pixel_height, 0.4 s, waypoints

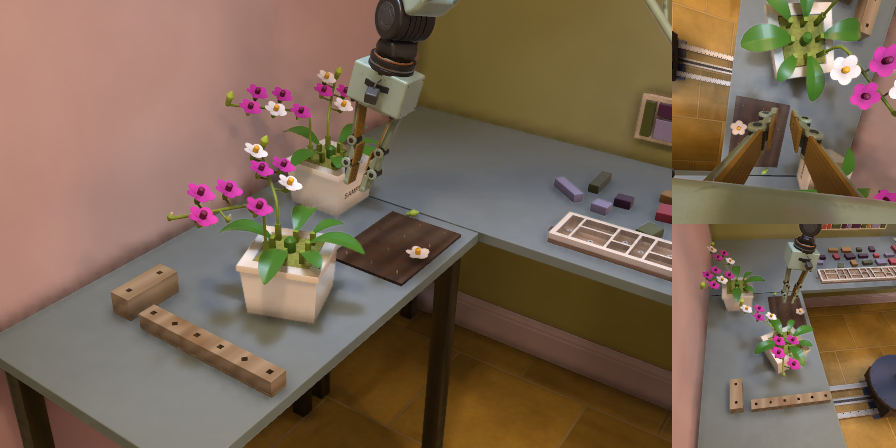R 54 708 1478, -22 97 4, -82 -21 53, 26. Camera 921, 0 49 87, 100 -1 0

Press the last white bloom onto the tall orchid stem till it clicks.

R412221095496500477500
